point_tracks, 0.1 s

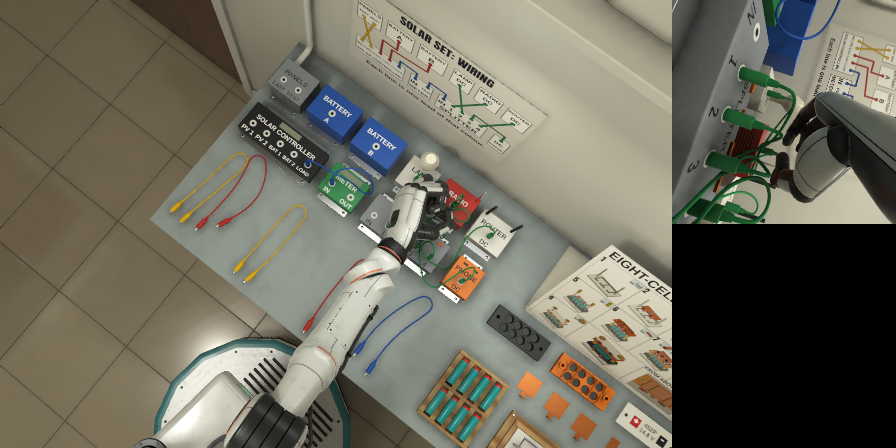R 261 -47 1328, 90 -16 40, -22 -97 10, 3, tips 25 49 153, 25 86 156, 9 61 99, -14 57 88, -30 57 79. Base. Camera 1404, 1 -16 -99
0: (405.4, 210.0, 1.281)
1: (452.3, 206.8, 1.327)
2: (449.9, 196.9, 1.330)
3: (0.025, 0.049, 0.153)
4: (0.025, 0.086, 0.156)
5: (0.009, 0.061, 0.099)
6: (-0.014, 0.057, 0.088)
7: (-0.030, 0.057, 0.079)
base: (0.000, 0.000, 0.000)

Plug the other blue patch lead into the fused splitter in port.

0: (405.6, 208.7, 1.245)
1: (454.1, 207.1, 1.292)
2: (450.6, 194.3, 1.296)
3: (0.024, 0.044, 0.155)
4: (0.024, 0.089, 0.156)
5: (0.009, 0.061, 0.103)
6: (-0.014, 0.057, 0.091)
7: (-0.030, 0.056, 0.081)
